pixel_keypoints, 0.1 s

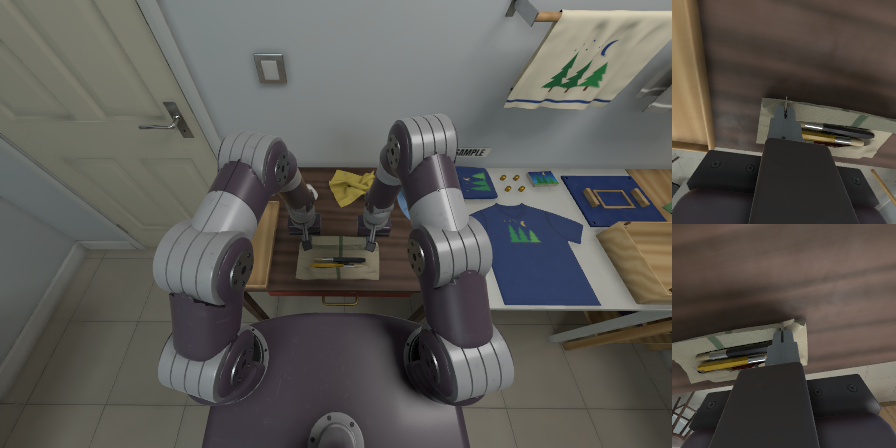R 112 55 869, 0 51 86, 100 2 -2, 2. L -92 50 873, 1 50 86, 100 1 -1, 2. Base. Head 0 57. Camera 1616, 0 -54 -84

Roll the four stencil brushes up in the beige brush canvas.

R535490531531519526534519526 L468488532477516527467516526 B500500500
